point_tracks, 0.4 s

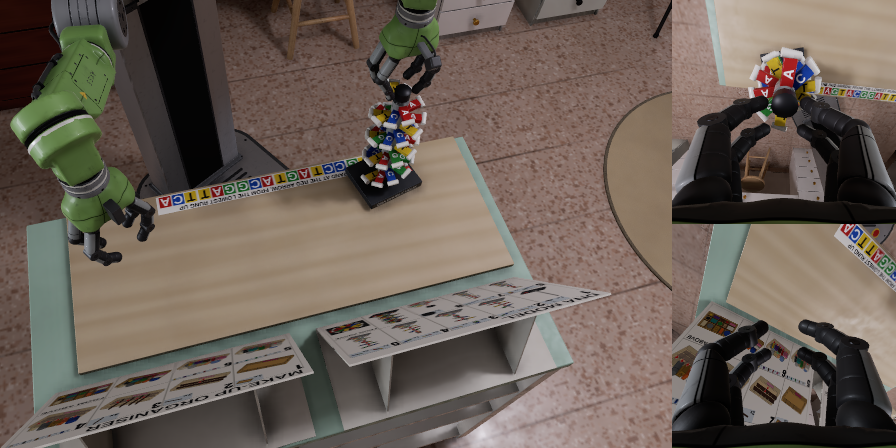R -329 21 889, -2 52 85, 66 -63 40, 33, tips 19 -24 146, 18 24 147, -18 24 147, -18 -24 146. L 113 -252 1038, -6 49 87, -93 28 -22, 34, tips 19 25 146, 18 -25 146, -18 -24 146, -18 24 146. Base. Camera 1063, 6 -49 -87
0: (94.0, 192.7, 0.787)
1: (105.8, 248.1, 0.878)
2: (133.8, 226.1, 0.900)
3: (0.019, -0.024, 0.146)
4: (0.018, 0.024, 0.147)
5: (-0.018, 0.024, 0.147)
6: (-0.018, -0.024, 0.146)
10: (410.1, 29.7, 0.934)
11: (384.6, 85.6, 1.032)
12: (412.2, 78.8, 1.044)
13: (0.019, 0.025, 0.146)
14: (0.018, -0.025, 0.146)
15: (-0.018, -0.024, 0.146)
16: (-0.018, 0.024, 0.146)
base: (0.000, 0.000, 0.000)

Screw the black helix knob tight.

0: (94.0, 192.8, 0.786)
1: (105.8, 248.2, 0.878)
2: (133.8, 226.1, 0.900)
4: (0.018, 0.024, 0.146)
10: (404.6, 33.0, 0.929)
11: (386.9, 95.3, 1.021)
12: (399.8, 75.8, 1.046)
16: (-0.018, 0.025, 0.146)
